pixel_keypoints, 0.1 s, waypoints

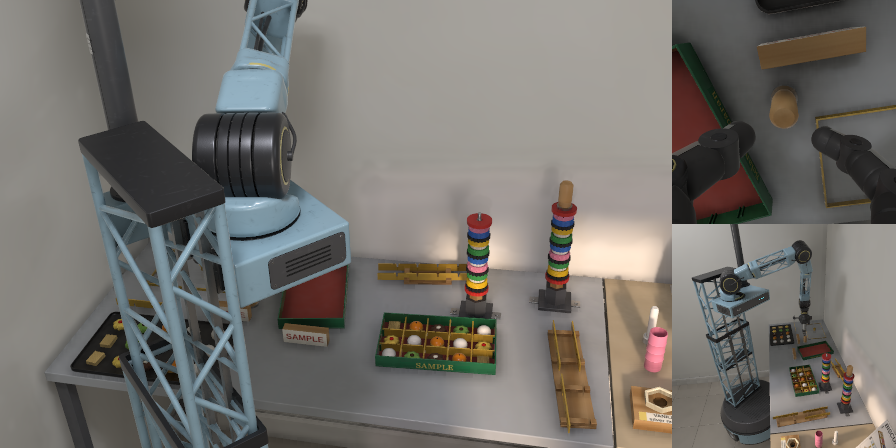R -227 108 2040, 6 85 52, -90 -18 40, 45, tips 0 -36 176, 30 124 157, 0 33 178, -30 125 157. Base. Camera 2009, -6 -86 -51

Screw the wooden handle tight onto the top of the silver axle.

R404502500420566501400559499t500502500i500500500m500498500r500500500 B500500500
